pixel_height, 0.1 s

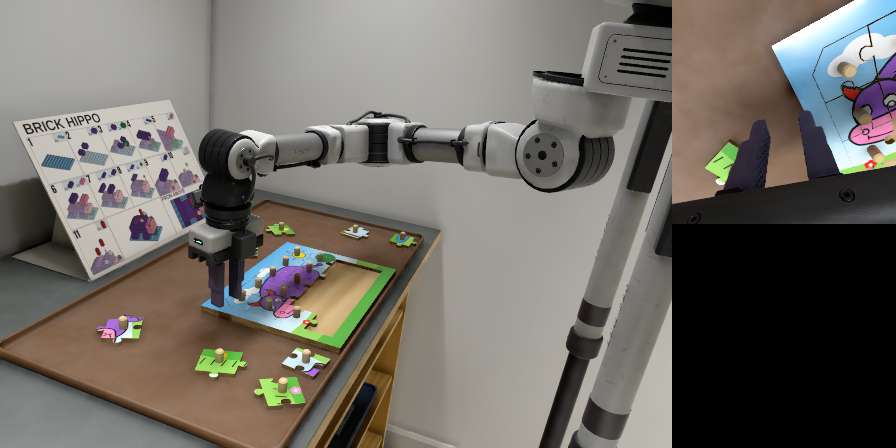R -130 416 753, 1 100 1, 58 -2 82, 27. Base. Camera 482, 4 35 94, 99 -10 0

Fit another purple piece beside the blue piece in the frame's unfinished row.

R188294067500472501500 B500500500
